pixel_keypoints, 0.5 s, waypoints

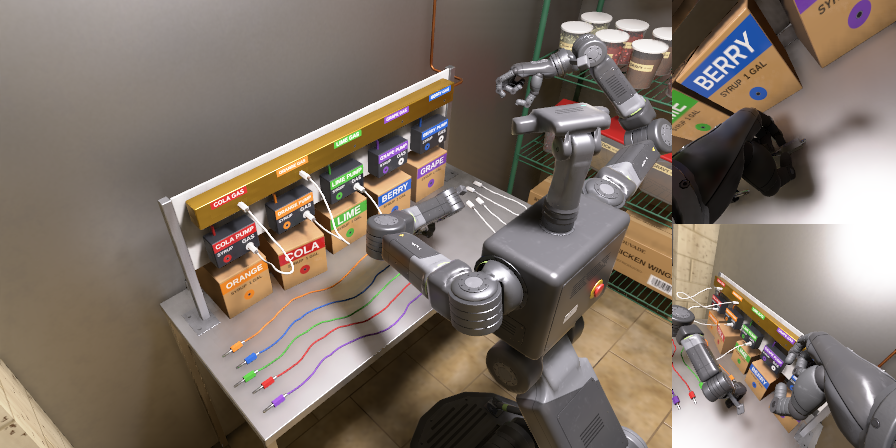R 459 -325 1347, -40 77 49, -89 -46 0, 18, tips 17 24 106, 17 70 108, 6 44 74, -10 40 66, -22 39 59. L 273 34 1643, 8 75 66, 73 41 -54, 2, tips 18 -33 106, 19 -57 108, 6 -44 69, -10 -40 62, -21 -40 56. Base. Camera 1103, -6 -76 -64

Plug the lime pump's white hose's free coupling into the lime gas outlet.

R696255500t500500500i500500500m500500499r500500500l500500499 L580482498584518506580516503t500496497i501507497m500500495r500499496l500499496 B500500500
